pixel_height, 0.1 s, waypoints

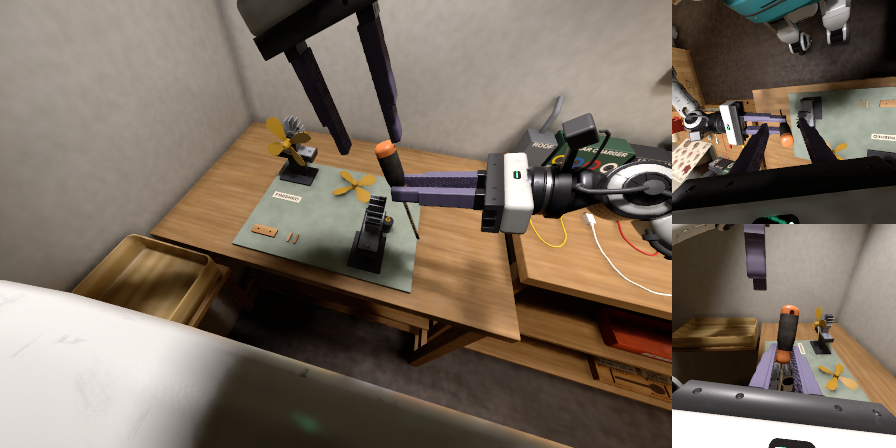R 111 282 288, -86 33 38, 43 9 90, 27. L 40 172 267, 41 91 -11, -88 43 23, 57. Base. Head 15 53. Camera 555, 0 80 60, 100 0 0

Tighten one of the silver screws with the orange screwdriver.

R394195279509486505490 L366135383500500500500 B500500500 E503497
